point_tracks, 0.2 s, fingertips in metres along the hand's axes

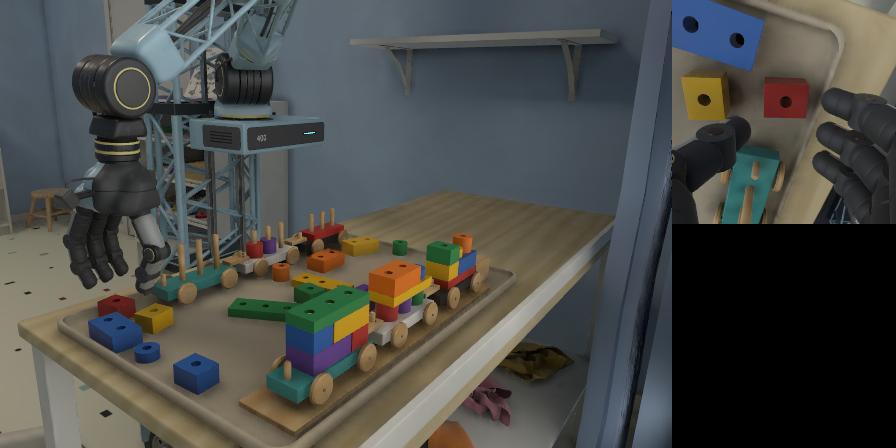R -323 76 787, -7 95 29, -90 -19 39, 55, tips 0 -40 176, 30 38 178, 0 38 178, -30 38 178. Base. Camera 357, 2 -97 -26
0: (119.3, 196.4, 0.752)
1: (141.6, 278.3, 0.772)
2: (105.4, 267.2, 0.801)
3 thumb: (0.000, -0.040, 0.176)
4 index: (0.030, 0.038, 0.178)
5 middle: (0.000, 0.038, 0.178)
6 ring: (-0.030, 0.038, 0.178)
base: (0.000, 0.000, 0.000)

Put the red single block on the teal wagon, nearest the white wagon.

0: (110.0, 204.2, 0.743)
1: (132.5, 287.1, 0.762)
2: (95.9, 275.6, 0.792)
3 thumb: (0.000, -0.041, 0.175)
4 index: (0.030, 0.039, 0.178)
6 ring: (-0.030, 0.039, 0.178)
